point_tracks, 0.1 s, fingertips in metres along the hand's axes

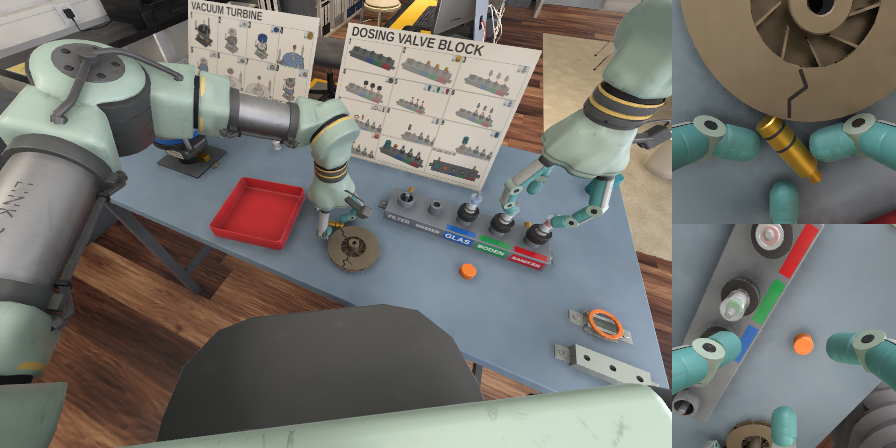R 313 -32 431, 0 61 79, -40 72 -56, 60, tips 0 -39 146, 33 19 146, -33 19 146. L -10 -2 620, 0 61 79, -31 75 -58, 34, tips 0 25 133, 21 -12 133, -22 -12 133. Base. Head -6 52. Camera 489, 0 -61 -79
0: (590.6, 137.0, 0.336)
1: (533.9, 186.1, 0.453)
2: (534.4, 221.1, 0.408)
3 thumb: (0.000, -0.039, 0.146)
4 index: (0.033, 0.019, 0.146)
5 middle: (-0.033, 0.019, 0.146)
10: (330.1, 183.3, 0.525)
11: (326.9, 231.1, 0.604)
12: (334.5, 213.2, 0.635)
13 thumb: (0.000, 0.025, 0.133)
14 index: (0.021, -0.012, 0.133)
15 middle: (-0.022, -0.012, 0.133)
base: (0.000, 0.000, 0.000)
head: (-0.102, 0.908)

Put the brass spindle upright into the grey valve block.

0: (590.6, 137.0, 0.336)
1: (533.9, 186.0, 0.453)
2: (534.3, 221.2, 0.408)
3 thumb: (0.000, -0.038, 0.146)
5 middle: (-0.032, 0.019, 0.147)
10: (330.1, 183.4, 0.525)
11: (327.2, 230.5, 0.605)
12: (334.2, 213.9, 0.634)
13 thumb: (0.000, 0.021, 0.133)
14 index: (0.018, -0.010, 0.133)
15 middle: (-0.018, -0.010, 0.133)
head: (-0.100, 0.908)
